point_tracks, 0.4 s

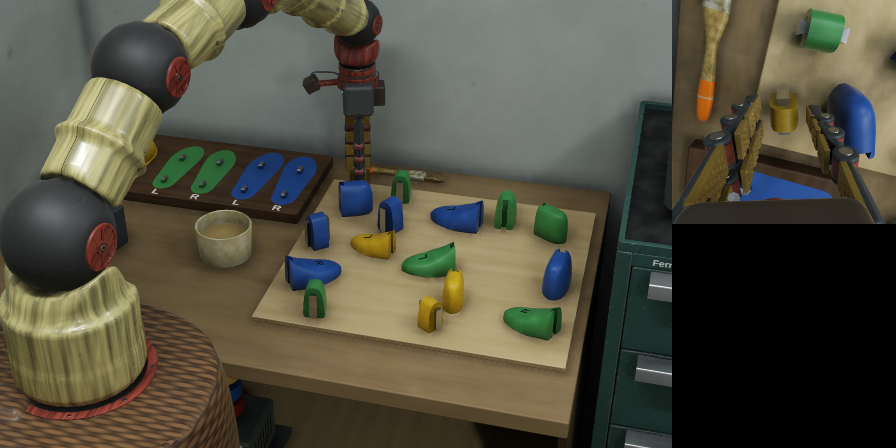R 41 -103 2012, 2 84 54, 2 54 -84, 43. Base. Camera 1822, -2 -85 -53
0: (356.8, 105.6, 1.947)
1: (357.1, 157.1, 2.038)
2: (358.5, 174.4, 1.985)
base: (0.000, 0.000, 0.000)

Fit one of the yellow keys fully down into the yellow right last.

0: (357.3, 105.5, 1.947)
1: (358.0, 162.4, 2.022)
2: (358.5, 168.7, 2.002)
